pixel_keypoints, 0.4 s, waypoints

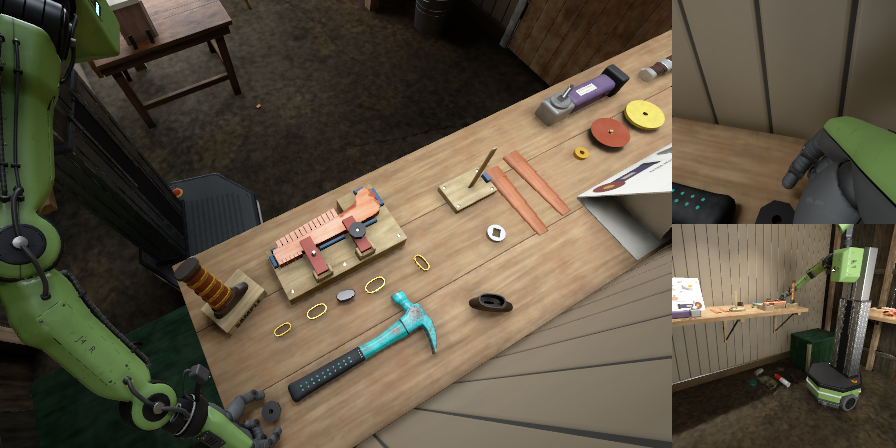R -129 358 683, 48 6 88, 51 80 -33, 35, tips 15 12 124, 15 81 125, 6 43 74, -10 40 66. Base. Camera 1623, -1 -43 -90

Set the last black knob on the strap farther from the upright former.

R386817533428758527441804521t500500500i499500500m500500499r500500500 B500500500
